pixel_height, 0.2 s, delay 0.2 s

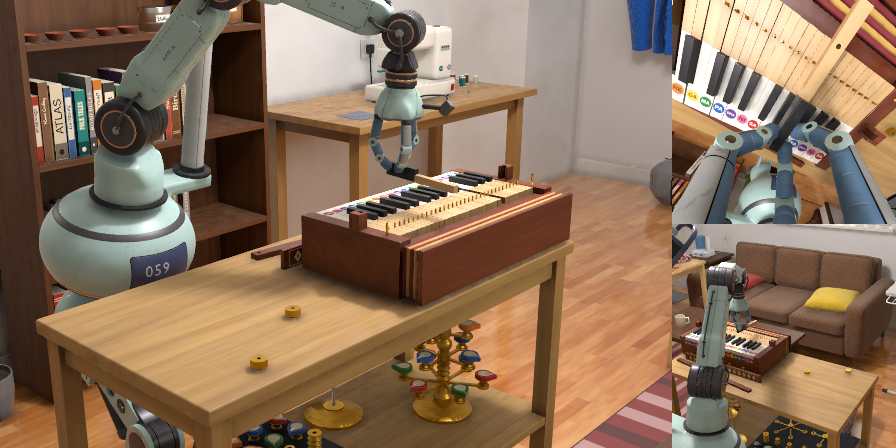R 113 407 1686, -4 100 3, -69 -1 -73, 14, tips 0 -15 147, 13 8 146, -12 8 146. Base. Camera 602, 0 30 95, 100 1 0

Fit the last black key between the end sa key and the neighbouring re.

R429150199502500501487t500517490i494488494m505488495
